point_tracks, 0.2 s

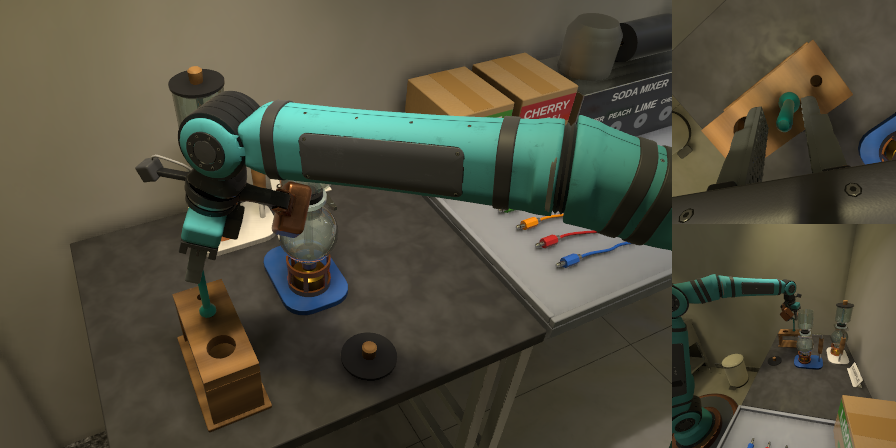R -195 57 829, -30 72 63, 1 -66 75, 28. Camera 811, 0 -75 -66
0: (209.4, 200.2, 0.753)
1: (192.2, 276.3, 0.811)
2: (198.5, 252.0, 0.847)

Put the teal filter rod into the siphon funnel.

0: (209.2, 199.8, 0.753)
1: (193.9, 268.7, 0.821)
2: (196.5, 258.5, 0.836)
